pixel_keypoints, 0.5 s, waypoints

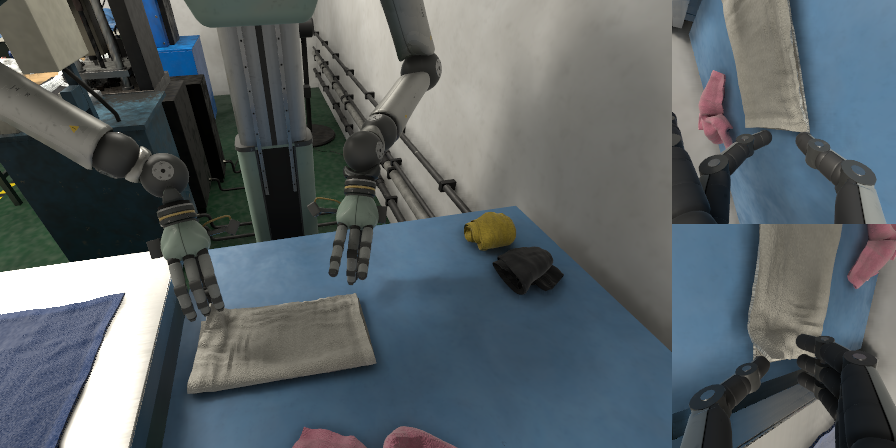R -228 139 600, 29 96 2, 30 -7 -95, 28, tips 0 -24 145, 23 21 147, 0 21 146, -23 21 147. L 31 94 644, -9 99 -5, 13 6 99, 24, tips 0 22 145, 23 -103 129, 0 -20 146, -23 -102 129. Base. Camera 1378, -2 -78 -62

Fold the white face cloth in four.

R334464437356568436353570440t500501500i500500500m500500500r500500500 L526425448520524445519524450t500501500i500500500m500500501r500500500 B500500500
